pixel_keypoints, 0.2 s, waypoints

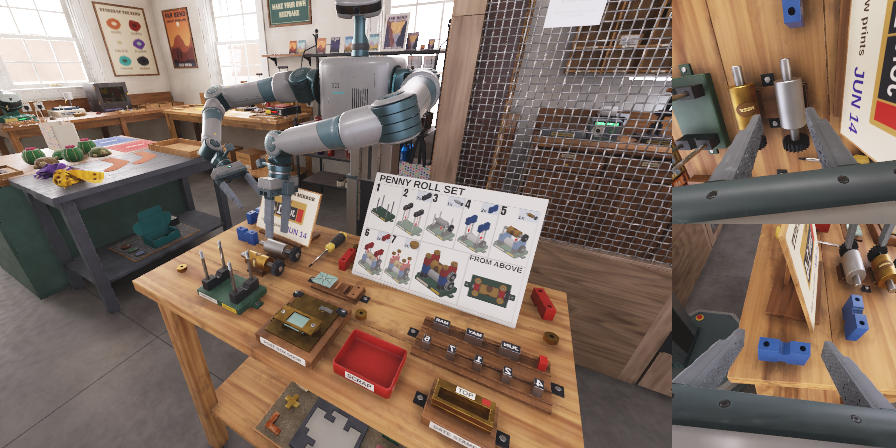R -325 -92 1176, 64 77 -6, -55 39 -74, 104. L -180 22 928, -10 95 29, 50 -21 84, 58. Base. Camera 538, -1 -89 -46

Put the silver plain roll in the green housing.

R397428499 L442452499 B500500500
